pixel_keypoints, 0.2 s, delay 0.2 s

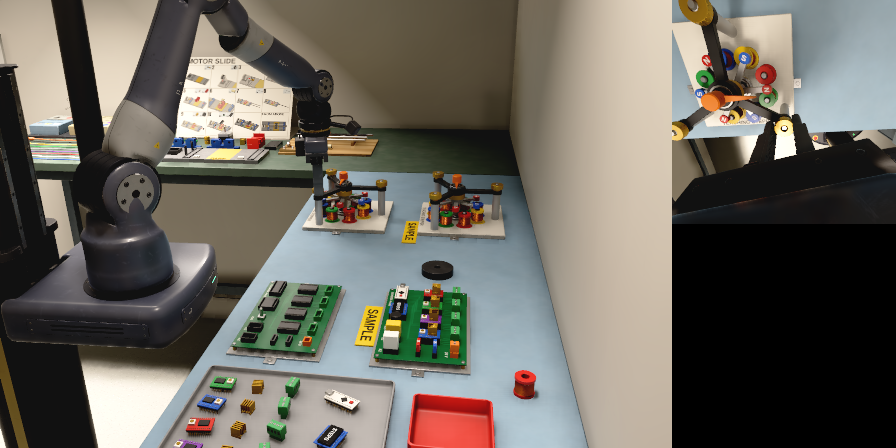R -39 -80 1412, 4 93 37, 4 37 -93, 25. Base. Camera 540, -3 -93 -37

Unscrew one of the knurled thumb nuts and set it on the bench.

R478365500477444489484445511 B500500500
